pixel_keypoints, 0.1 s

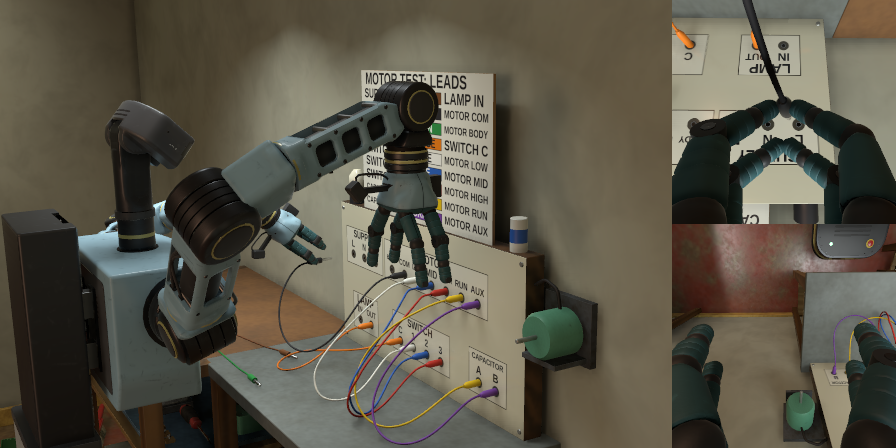R 99 57 1220, 3 98 20, -46 -17 87, 112, tips 19 -66 131, 19 66 131, -19 66 131, -19 -66 131. L -46 62 1932, 69 55 47, -46 -17 87, 7, tips 19 11 130, 19 -12 130, -19 -6 128, -19 6 129. Base. Camera 691, -3 -98 -20

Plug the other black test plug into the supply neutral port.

R569433500596575500546546500i500500500m500500500r500500500 L453496499492539493495542496t500492497i500513495m500507496r500493497 B500500500
